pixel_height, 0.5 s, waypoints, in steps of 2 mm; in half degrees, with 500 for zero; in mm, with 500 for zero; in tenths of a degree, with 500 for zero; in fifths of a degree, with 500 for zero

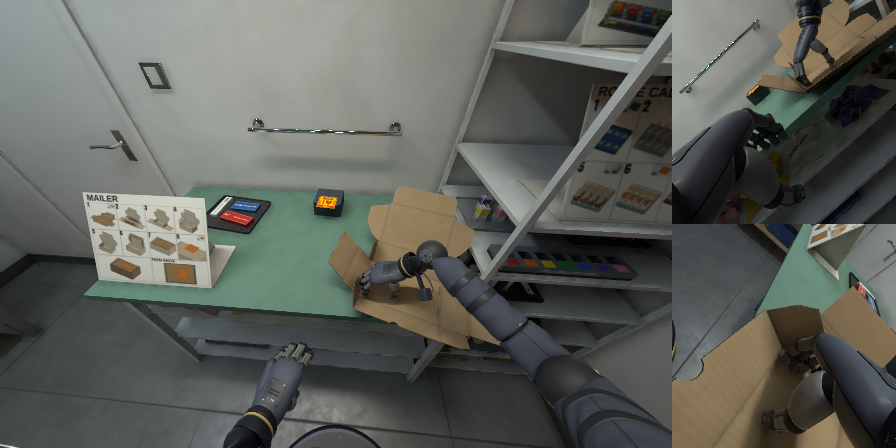R 133 624 372, 0 100 0, -98 -1 19, 63, tips 16 7 124, 21 86 125, 4 84 125, -12 86 122, -28 88 109. L -78 591 151, 13 91 39, -30 41 -86, 62, tips 15 -8 125, 21 -85 125, 4 -86 125, -12 -86 122, -28 -88 109. Base. Head 5 42. Camera 1441, 0 67 75, 100 0 0

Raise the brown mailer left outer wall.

R365298406499488500499t500505500i500500500m500506501r500499500 L301373425500500500501t500500500i500500500m500500500l500500500 B500500500
